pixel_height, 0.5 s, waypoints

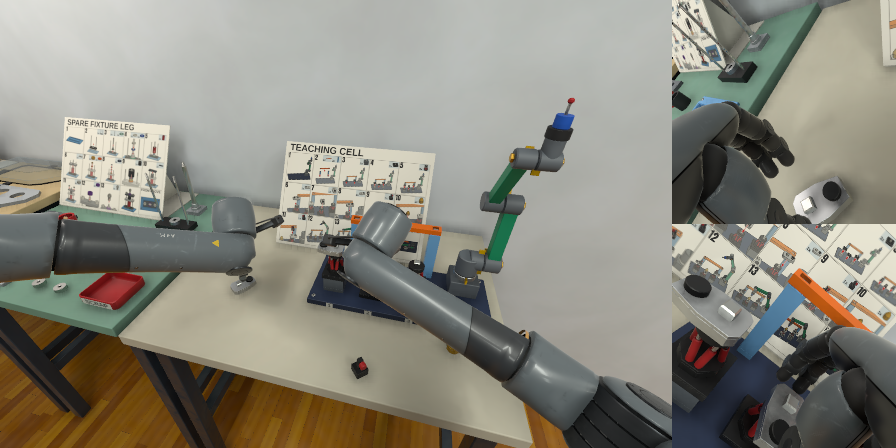R 80 458 513, 0 100 5, 21 -5 98, 67, tips 18 5 123, 27 89 125, 6 88 124, -13 42 59. L -238 489 552, 1 100 0, 66 -1 -75, 46, tips 16 -16 124, 26 -78 125, 6 -78 125, -13 -40 67. Base. Head 17 33. Camera 552, 0 55 84, 100 0 0

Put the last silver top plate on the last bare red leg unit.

R371269094500500500504t500498500i500502500m500503500r500498508 L236274041500502500507t500503500i500497500m500497500r500500499 E499501
